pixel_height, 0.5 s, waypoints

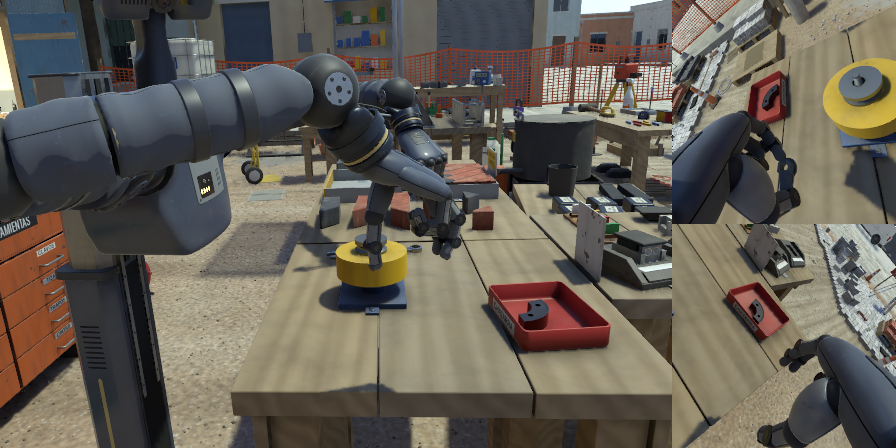R 78 222 605, 0 100 0, 93 0 36, 74, tips 15 3 125, 23 91 125, 7 92 125, -10 40 66, -21 39 60. L 148 266 1029, 0 100 1, -38 -1 92, 6, tips 18 -32 106, 18 -60 108, 6 -45 63, -10 -43 56, -22 -42 51. Base. Camera 415, -1 29 96, 100 5 0

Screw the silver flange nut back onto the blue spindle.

R409251194500500500500t500500500i500500500m500500500r500500500l500500500 L399205148499430500494t500496497i501507497m500500500r500501501l500500500 B500500500
